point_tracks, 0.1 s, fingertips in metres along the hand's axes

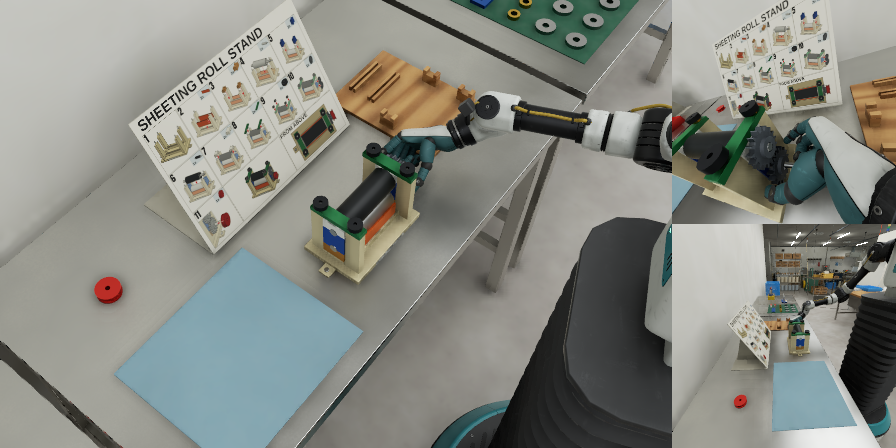R 114 -89 1494, -51 86 4, -77 -48 42, 47, tips 14 4 124, 15 88 126, 6 44 70, -10 41 62, -22 40 55. Base. Camera 1233, 0 -57 -82
0: (425.6, 123.6, 1.489)
1: (407.9, 185.2, 1.480)
2: (379.9, 169.4, 1.508)
3 thumb: (0.014, 0.004, 0.124)
4 index: (0.015, 0.088, 0.126)
5 middle: (0.006, 0.044, 0.070)
6 ring: (-0.010, 0.041, 0.062)
7 little: (-0.022, 0.040, 0.055)
base: (0.000, 0.000, 0.000)

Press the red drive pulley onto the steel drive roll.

0: (433.0, 111.5, 1.486)
1: (415.0, 173.0, 1.477)
2: (387.4, 157.7, 1.505)
3 thumb: (0.015, 0.005, 0.124)
5 middle: (0.006, 0.044, 0.073)
6 ring: (-0.010, 0.041, 0.064)
7 little: (-0.022, 0.040, 0.057)
